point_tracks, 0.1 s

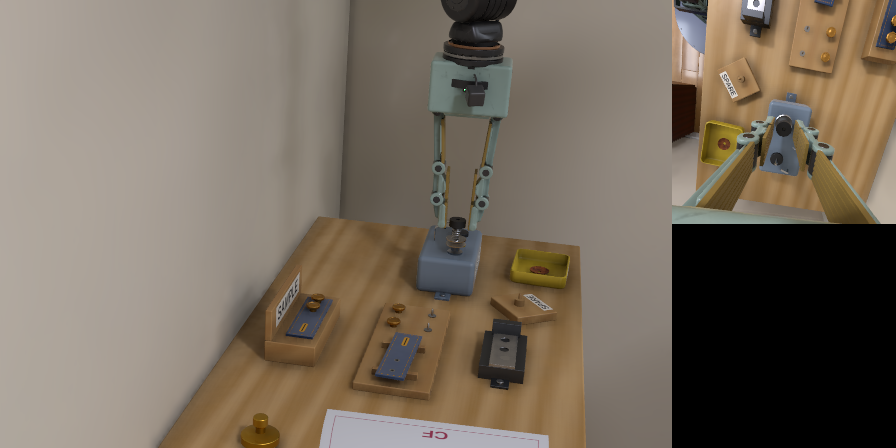R 191 -19 1628, -5 94 34, -99 -10 14, 34. Camera 1507, 5 -94 -34
0: (464.4, 136.2, 1.588)
1: (474.7, 212.3, 1.624)
2: (440.3, 208.9, 1.632)

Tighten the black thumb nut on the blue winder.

0: (464.5, 136.1, 1.587)
1: (474.0, 210.2, 1.633)
2: (441.2, 211.0, 1.622)
